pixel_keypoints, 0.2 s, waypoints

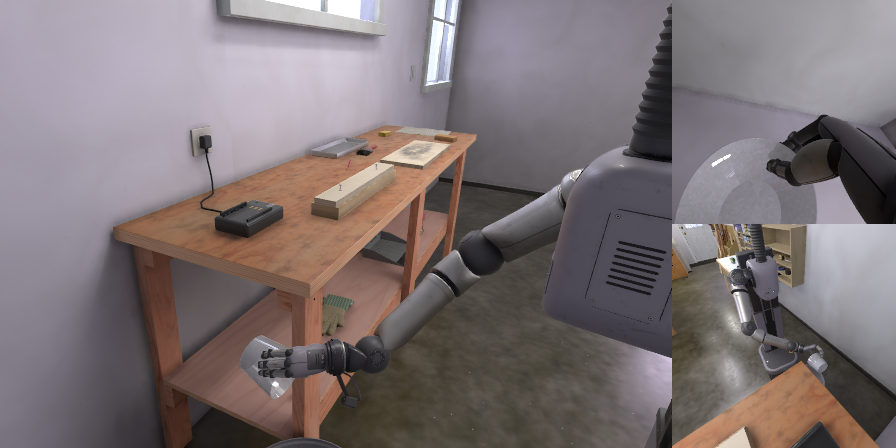R -131 269 780, -90 19 38, -42 -24 -87, 0, tips 13 32 104, 18 42 105, 4 43 105, -11 39 102. Camera 1327, 3 -93 -38

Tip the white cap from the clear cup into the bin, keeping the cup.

R476697484430714499422714501t501513495i499490496m500498499r501499499
